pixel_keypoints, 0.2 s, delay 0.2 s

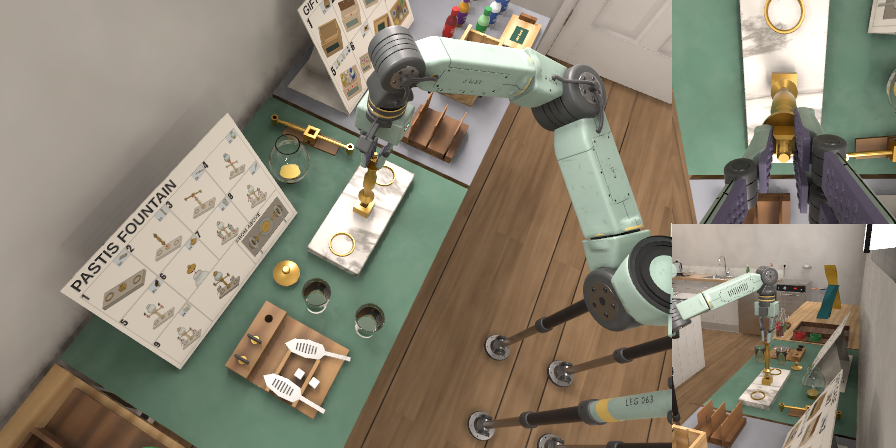R 75 -128 870, -5 43 90, -87 -46 17, 14. Base. Camera 961, 4 -44 -90

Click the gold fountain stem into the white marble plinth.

R547342506543405506533398503 B500500500
